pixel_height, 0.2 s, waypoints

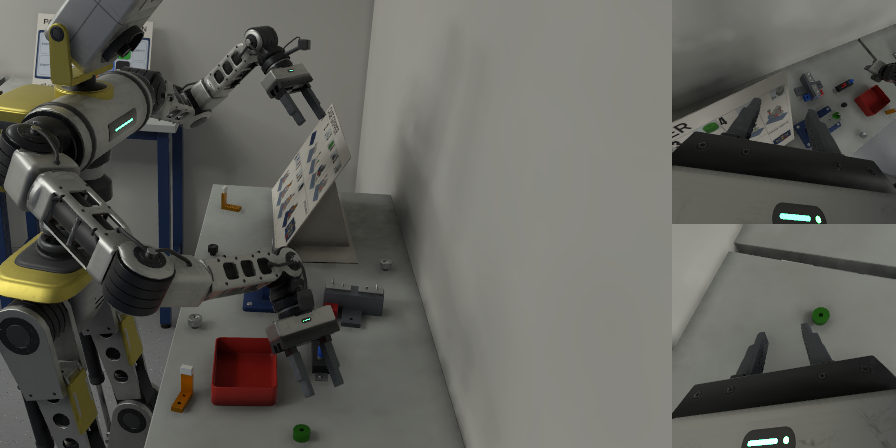R 42 765 1021, 41 71 -57, -82 2 -57, 47. L -17 492 1630, 59 67 -45, -60 0 -80, 62. Base. Camera 821, 4 42 91, 100 -8 0

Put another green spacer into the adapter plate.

R317389057498473497500 L309115329500500500500 B500500500
